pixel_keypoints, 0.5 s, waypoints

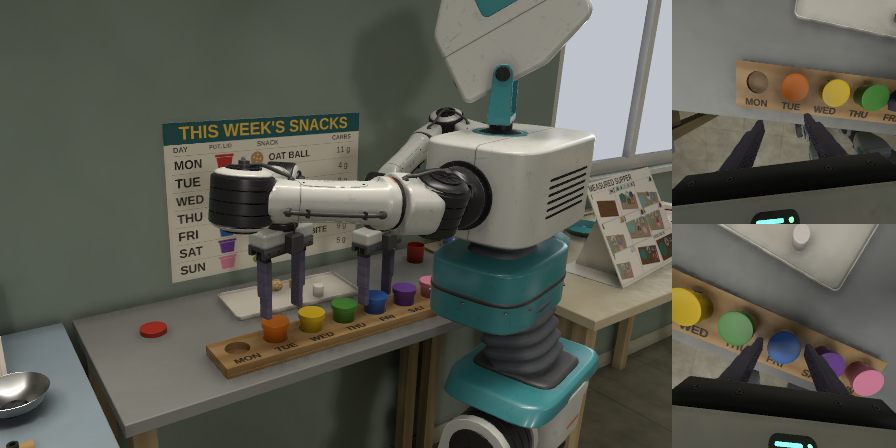R 91 164 1389, -2 95 30, 66 -21 72, 75. L -107 162 1175, -2 95 30, 66 -21 72, 72. Base. Camera 633, 2 -95 -30

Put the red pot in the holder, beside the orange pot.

R549506513 L445535500462610500428631500
